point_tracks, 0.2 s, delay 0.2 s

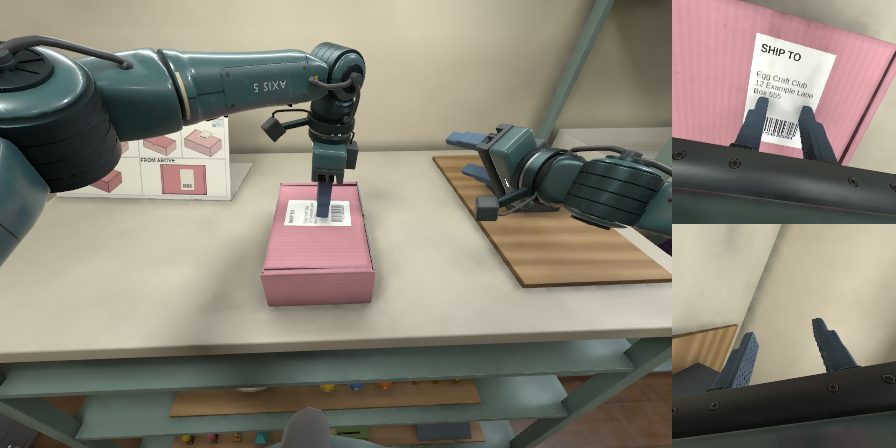R 212 -115 472, -34 -40 85, -60 -61 -52, 60. L -24 -37 501, -11 78 61, -4 -62 78, 34. Base. Camera 1237, 0 -78 -63
0: (528.8, 171.5, 0.369)
1: (470.7, 170.9, 0.493)
2: (453.3, 135.6, 0.451)
10: (328.4, 136.4, 0.427)
11: (321.6, 193.8, 0.522)
12: (321.7, 211.2, 0.479)
base: (0.000, 0.000, 0.000)

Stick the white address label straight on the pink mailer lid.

0: (528.7, 171.5, 0.369)
1: (470.7, 170.9, 0.492)
2: (453.2, 135.6, 0.451)
10: (330.2, 138.8, 0.429)
11: (323.1, 195.5, 0.524)
12: (323.4, 213.0, 0.482)
